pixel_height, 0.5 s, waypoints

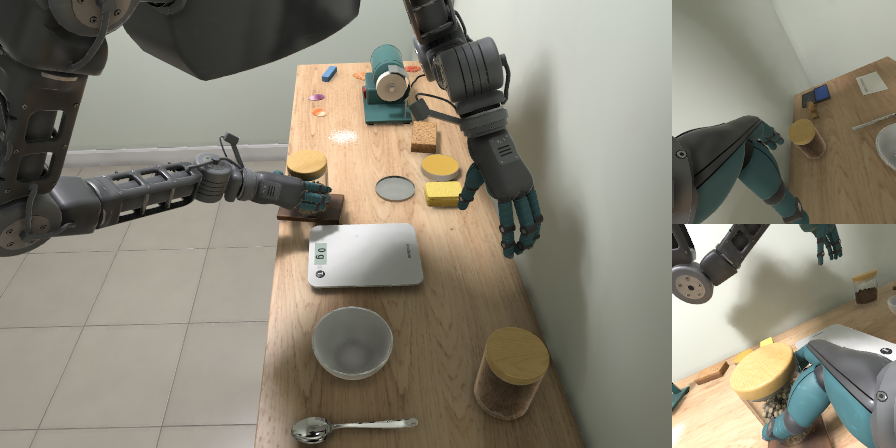R -84 650 838, 41 57 71, 87 0 -49, 78, tips 16 2 125, 21 95 126, 4 94 125, -12 91 122. L 206 497 536, 0 100 1, -44 0 90, 96, tips 15 9 124, 21 -104 125, 4 -104 125, -13 -104 122. Base. Camera 721, -2 67 74, 100 3 0

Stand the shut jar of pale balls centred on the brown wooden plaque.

R306186070500500500518t500488499i501512498m500510500r500513500 L486224225t500500500i500500500m500500500r500500500 B500500500
